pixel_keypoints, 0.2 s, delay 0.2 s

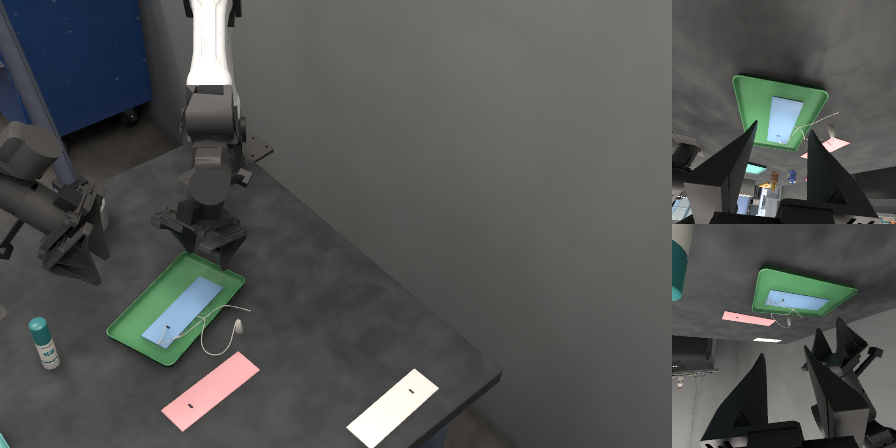R -350 63 1144, 73 52 45, 1 -66 75, 50. L -207 51 1271, -26 89 38, 85 39 -34, 66. Camera 997, 4 -72 -69

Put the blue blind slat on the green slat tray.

R189497499256589498268536501 L397396489404514489361483489
